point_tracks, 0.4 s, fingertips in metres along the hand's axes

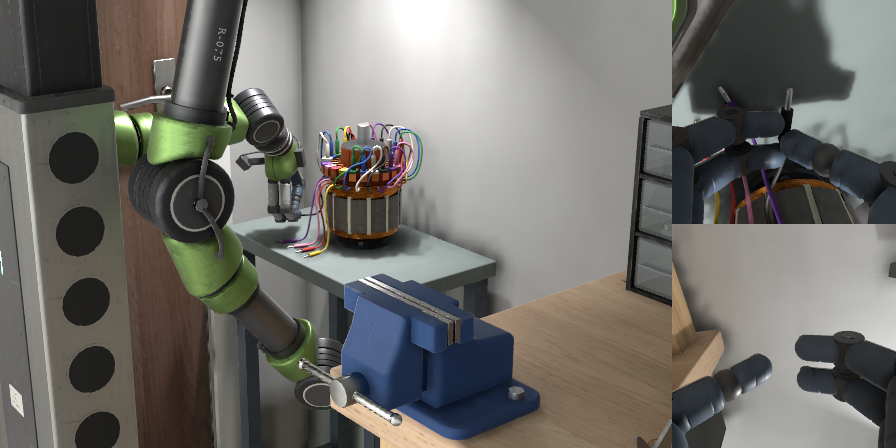R 198 173 1596, 77 -21 60, -64 -24 73, 14, tips 0 -16 130, 12 15 131, -12 15 131. L -77 -13 2033, 15 89 43, 31 -45 84, 0, tips 0 7 129, 12 -9 132, -12 -6 131. Base. Camera 672, -1 -95 -32
0: (412.4, 368.8, 1.524)
1: (482.6, 348.6, 1.584)
2: (465.0, 340.8, 1.609)
3 thumb: (0.000, -0.016, 0.130)
4 index: (0.012, 0.015, 0.131)
5 middle: (-0.012, 0.015, 0.131)
10: (280.8, 155.5, 1.981)
11: (294.2, 213.6, 2.041)
12: (290.4, 218.6, 2.024)
13 thumb: (0.000, 0.007, 0.129)
14 index: (0.012, -0.009, 0.132)
15 middle: (-0.012, -0.006, 0.131)
base: (0.000, 0.000, 0.000)

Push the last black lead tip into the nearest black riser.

0: (412.5, 368.7, 1.524)
1: (482.7, 348.6, 1.584)
2: (465.1, 340.8, 1.609)
10: (249.6, 151.1, 1.935)
11: (285.5, 192.3, 2.014)
12: (284.1, 200.2, 2.001)
13 thumb: (0.000, -0.004, 0.121)
14 index: (0.012, 0.002, 0.125)
15 middle: (-0.012, 0.003, 0.125)
